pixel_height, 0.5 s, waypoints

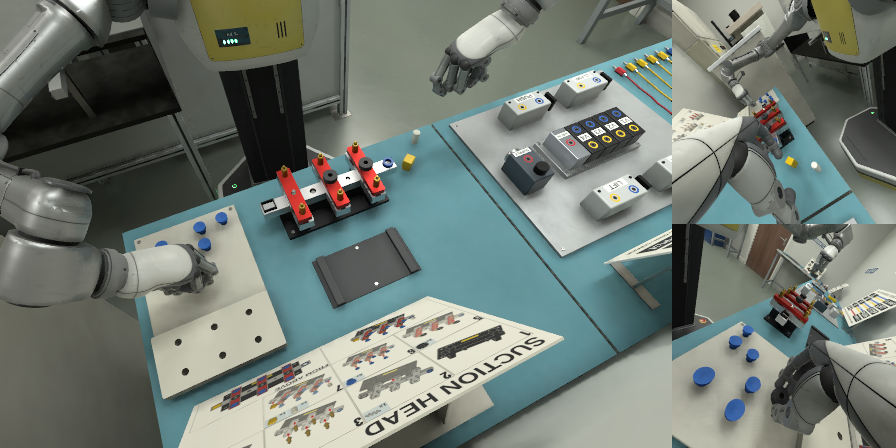R -254 602 239, 0 100 0, 89 0 45, 19, tips 16 33 133, 26 70 135, 7 68 134, -11 45 61. L 232 490 596, 0 100 0, 90 0 43, 28, tips 15 -20 122, 16 -82 123, 7 -47 80, -11 -43 71. Base. Camera 642, 0 86 51, 100 0 0

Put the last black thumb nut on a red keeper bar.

R228239079500464500485t500514496i499492498m500494498r500502499 L455089152500500500501t500501500i500500500m500500500r500500500 B500500500
